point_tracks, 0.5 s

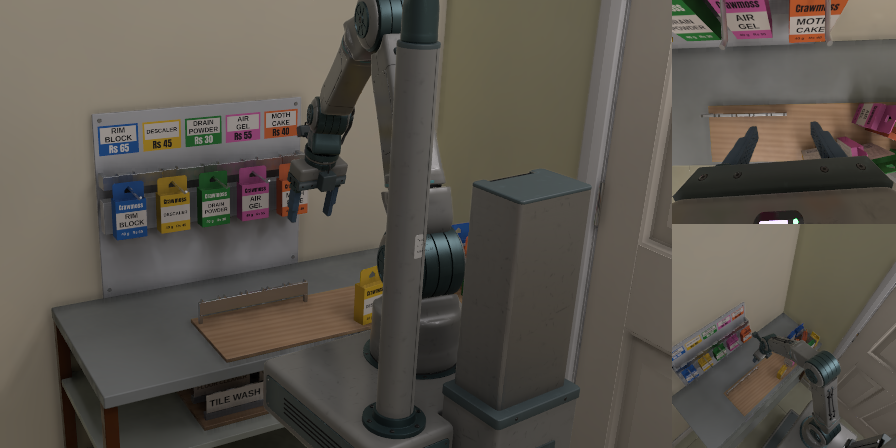R -53 -24 1806, -18 83 53, 84 -16 53, 75. Base. Camera 818, 3 -94 -34
0: (319.0, 161.0, 1.742)
1: (289.4, 214.8, 1.781)
2: (328.5, 207.8, 1.831)
base: (0.000, 0.000, 0.000)

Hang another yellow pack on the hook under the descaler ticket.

0: (376.9, 199.7, 1.711)
1: (345.9, 254.6, 1.745)
2: (381.4, 244.8, 1.802)
